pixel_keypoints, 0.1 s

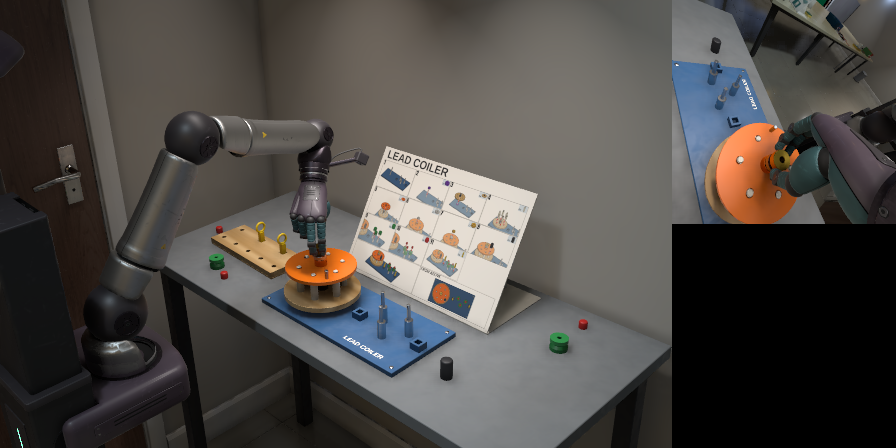R -35 48 1712, 4 90 44, -13 44 -89, 24, tips 15 26 125, 24 65 126, 6 65 126, -10 43 55, -22 42 51. Base. Camera 1733, -5 -90 -44

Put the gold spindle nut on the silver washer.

R480455500479525501486540499t500497500i500504500m500505500r500500500l501499501
